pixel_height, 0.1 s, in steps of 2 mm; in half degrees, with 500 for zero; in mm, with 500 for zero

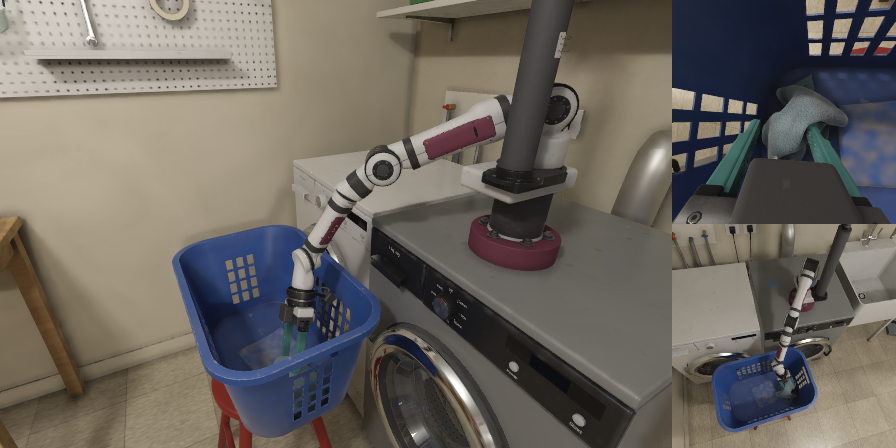R -108 641 598, -16 90 -40, -51 28 82, 58. Camera 1219, 0 43 90, 100 0 0

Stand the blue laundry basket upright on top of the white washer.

R290357295498499497500
